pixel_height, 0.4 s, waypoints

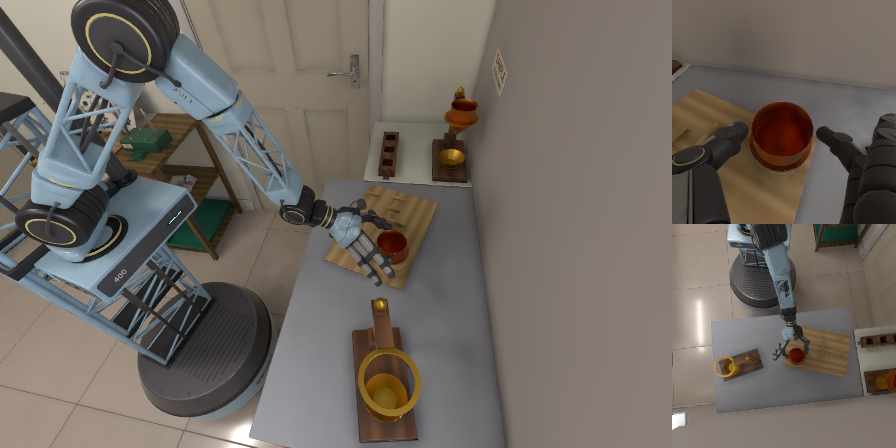R 81 718 530, 83 55 -8, -9 -1 -100, 93, tips 0 -61 176, 30 122 160, 0 55 178, -30 119 162. Base. Camera 846, -7 76 64, 100 9 0

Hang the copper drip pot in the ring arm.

R387243119500499501488t500505500i500504496m500492500r500506494
